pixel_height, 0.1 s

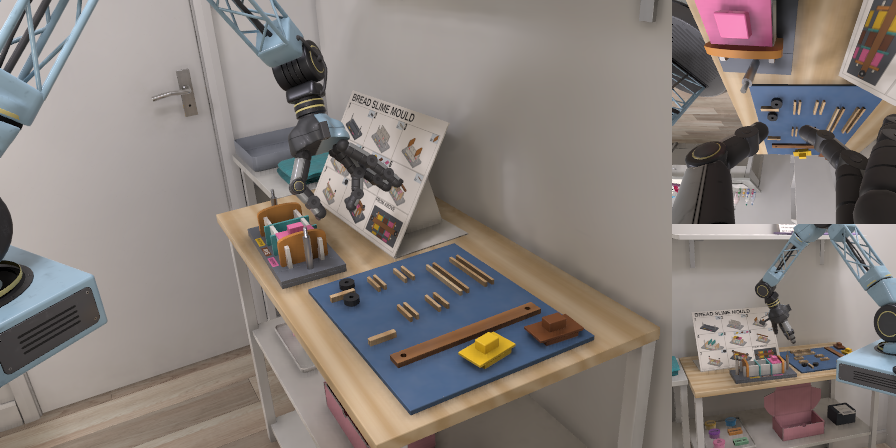R -53 473 1121, 16 90 -41, 94 -1 35, 41, tips 0 -33 176, 30 125 157, 0 31 178, -30 124 157. Camera 633, -4 42 91, 99 11 0

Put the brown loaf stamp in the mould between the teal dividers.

R359211154500501500499t500500500i500499500m500501500r500500500
